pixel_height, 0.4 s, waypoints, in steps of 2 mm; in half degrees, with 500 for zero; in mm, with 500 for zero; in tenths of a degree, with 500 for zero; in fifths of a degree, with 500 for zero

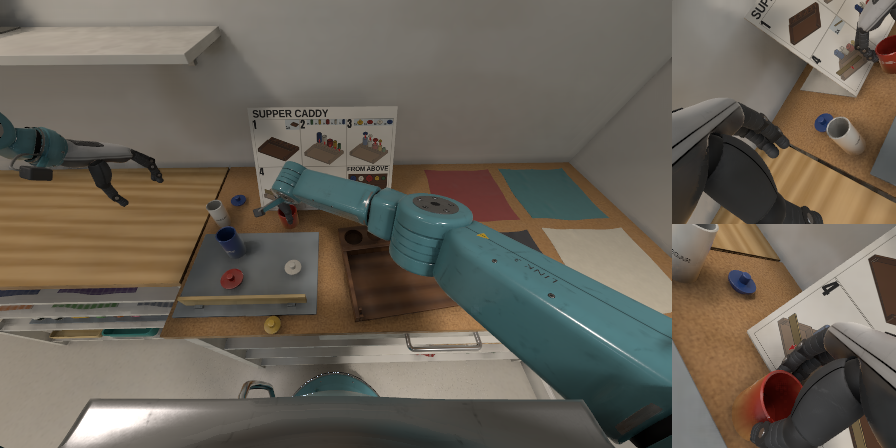R -148 506 439, -1 100 0, -42 0 91, 49, tips 15 15 124, 21 78 125, 4 79 125. L -450 354 381, 1 100 0, -42 0 -91, 70, tips 15 -4 125, 21 -90 126, 4 -89 125. Base. Head 0 52. Camera 1356, 0 79 62, 100 0 0

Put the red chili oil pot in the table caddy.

R284207435500500500485t500513499i500492499m500494499 L139187501500500500501t500500500i500500500 B500500500 E499500
